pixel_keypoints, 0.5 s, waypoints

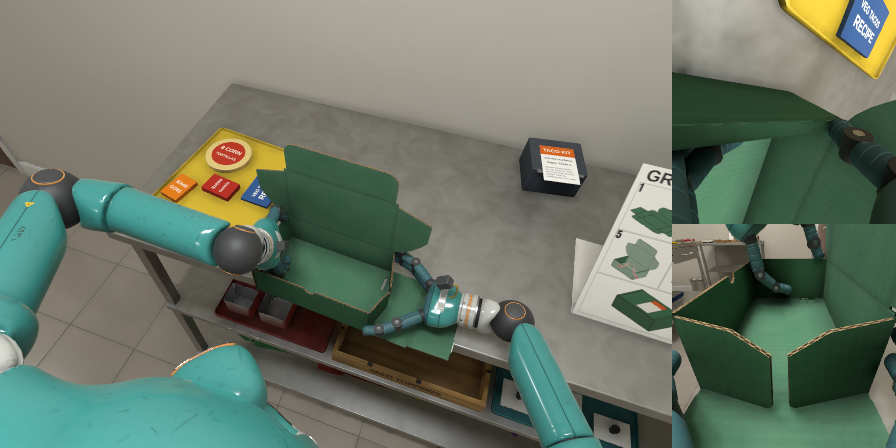R 85 124 834, -93 -18 33, 35 -76 55, 126, tips 0 -87 139, 12 85 140, -12 84 140. L -108 32 880, 15 -3 99, 4 -100 -4, 66, tips 0 43 146, 12 -41 146, -12 -39 147. Base. Camera 1633, 0 -62 -79

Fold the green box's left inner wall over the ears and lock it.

R604615504530641506551548502t500500500i500500500m500500500 L426532512446502512444554509t500479498i500503500m500499500 B500500500
